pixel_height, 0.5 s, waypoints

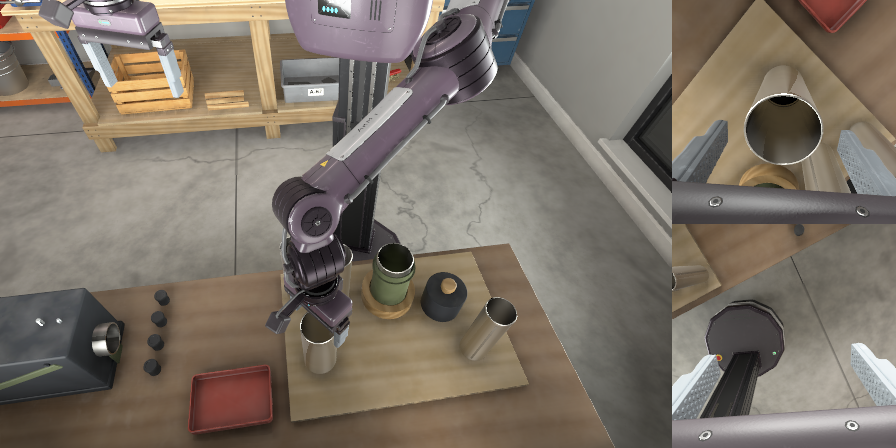R -309 363 578, 0 100 0, -97 0 22, 110. L -20 662 302, 0 100 0, -73 0 68, 92. Base. Camera 860, 1 78 62, 100 -2 0

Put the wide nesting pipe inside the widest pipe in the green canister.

R142082497 L318323184 B500500500
